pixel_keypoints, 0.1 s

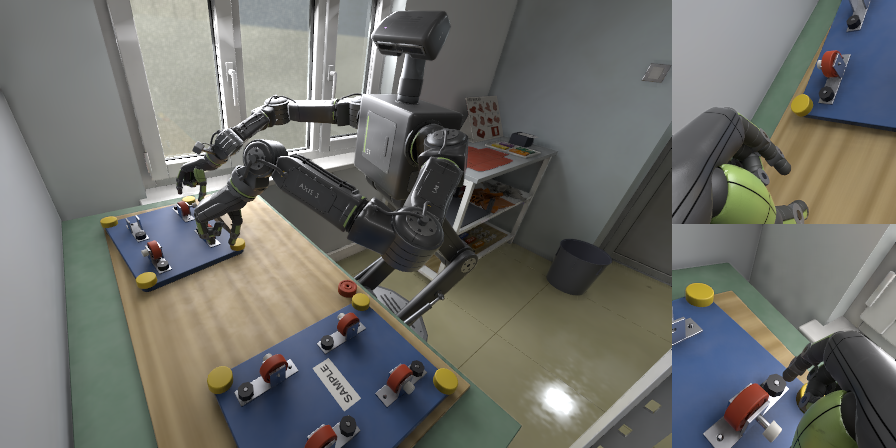R -473 -96 985, -25 93 27, -91 -32 26, 46, tips 15 5 124, 15 88 126, 7 44 74, -10 40 66, -22 39 59. L -248 33 659, -8 85 52, 100 5 8, 14, tips 15 -27 125, 15 -68 125, 6 -43 74, -9 -40 66, -21 -39 59. Base. Camera 565, 8 -85 -52

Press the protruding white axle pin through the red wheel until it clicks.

R356400496362459504345451495t500500500i500500500m500500500r500500500l500500500 L380446493394522493381521493t500500500i500500500m500500500r500500500l500500501 B500500500
